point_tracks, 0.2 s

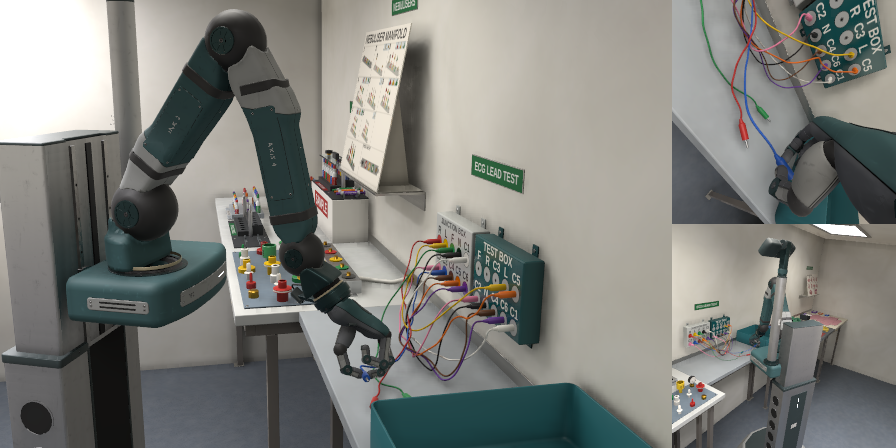R 49 260 1133, -1 98 -18, 98 5 20, 0, tips 18 35 106, 19 56 107, 7 44 66. Base. Camera 575, 0 -98 -22
0: (365.2, 307.4, 1.155)
1: (359.0, 380.5, 1.131)
2: (371.0, 380.6, 1.135)
3: (0.018, 0.035, 0.106)
4: (0.019, 0.056, 0.107)
5: (0.007, 0.044, 0.066)
base: (0.000, 0.000, 0.000)

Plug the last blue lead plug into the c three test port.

0: (366.3, 279.7, 1.155)
1: (359.5, 351.8, 1.123)
2: (370.7, 352.4, 1.129)
3: (0.019, 0.047, 0.100)
4: (0.021, 0.045, 0.101)
5: (0.007, 0.044, 0.064)
